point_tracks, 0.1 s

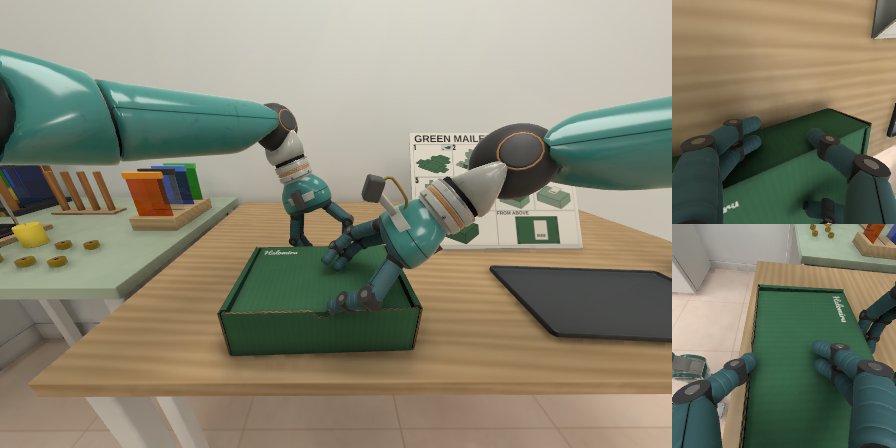R 1 75 302, -74 58 33, -3 -52 85, 61, tips 0 -38 145, 12 38 146, -12 41 146. L -13 49 439, 37 87 32, 91 -27 -30, 51, tips 0 35 145, 12 -33 147, -12 -33 146. Base. Head 0 24. Camera 1063, 0 -92 -40
0: (411.7, 227.7, 0.262)
1: (336.5, 303.9, 0.267)
2: (334.8, 259.2, 0.336)
3: (0.000, -0.038, 0.145)
4: (0.012, 0.038, 0.146)
5: (-0.012, 0.041, 0.146)
10: (303.2, 191.6, 0.400)
11: (345.3, 243.4, 0.428)
12: (312.6, 252.1, 0.449)
13: (0.000, 0.035, 0.145)
14: (0.012, -0.033, 0.147)
15: (-0.012, -0.033, 0.146)
base: (0.000, 0.000, 0.000)
head: (-0.002, 0.414)

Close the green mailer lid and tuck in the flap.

0: (410.7, 236.4, 0.265)
1: (337.3, 312.8, 0.270)
2: (335.4, 266.1, 0.341)
3: (0.000, -0.044, 0.146)
4: (0.012, 0.039, 0.146)
5: (-0.012, 0.033, 0.146)
10: (303.2, 191.4, 0.401)
11: (345.0, 243.2, 0.429)
12: (312.8, 251.8, 0.450)
13: (0.000, 0.035, 0.146)
